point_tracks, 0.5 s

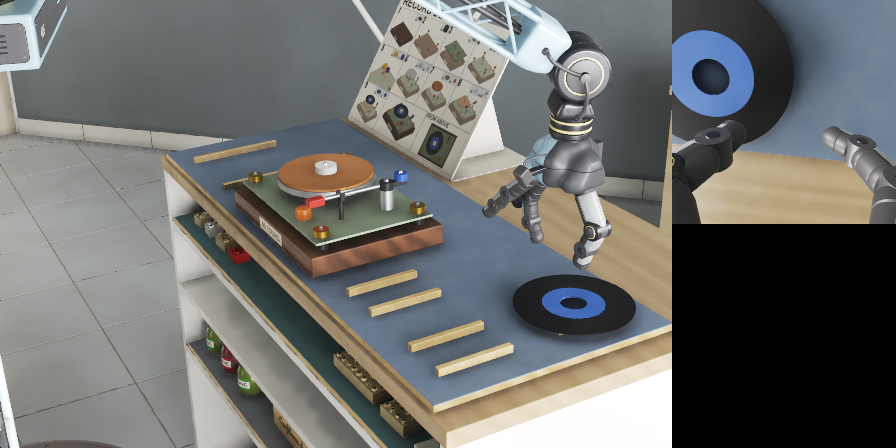R 335 28 1592, 1 89 46, -55 -38 74, 70, tips 0 -47 174, 30 124 157, 0 46 177, -30 124 157. Base. Camera 795, -4 -90 -42
0: (565.3, 169.0, 1.537)
1: (579.6, 253.8, 1.559)
2: (537.2, 230.3, 1.626)
3: (0.000, -0.047, 0.174)
4: (0.030, 0.124, 0.157)
5: (0.000, 0.046, 0.177)
6: (-0.030, 0.124, 0.157)
base: (0.000, 0.000, 0.000)

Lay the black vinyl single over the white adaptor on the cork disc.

0: (564.6, 168.2, 1.539)
1: (578.8, 252.8, 1.561)
2: (536.6, 229.3, 1.627)
6: (-0.030, 0.124, 0.158)
base: (0.031, -0.002, -0.104)
